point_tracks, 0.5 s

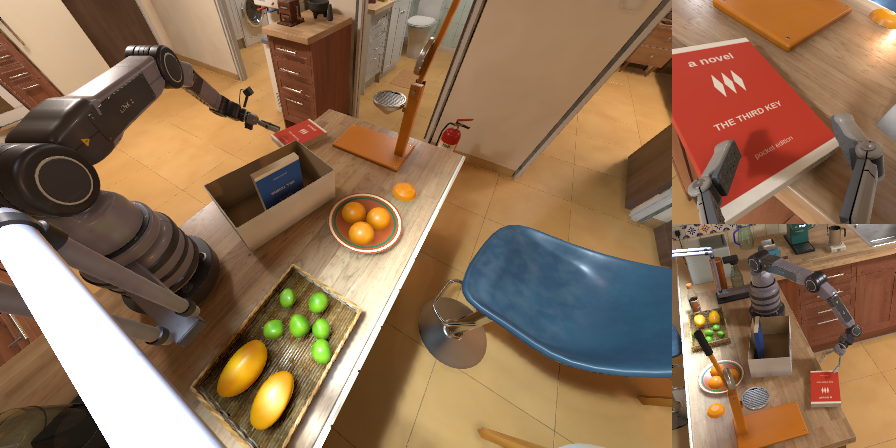R -223 -357 842, 91 28 30, 14 46 -88, 66. Camera 555, 0 -57 -82
0: (242.5, 114.4, 0.806)
1: (276.5, 127.1, 0.879)
2: (274.4, 129.1, 0.804)

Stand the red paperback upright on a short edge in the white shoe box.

0: (229.6, 122.8, 0.810)
1: (265.2, 133.6, 0.876)
2: (262.4, 127.6, 0.793)
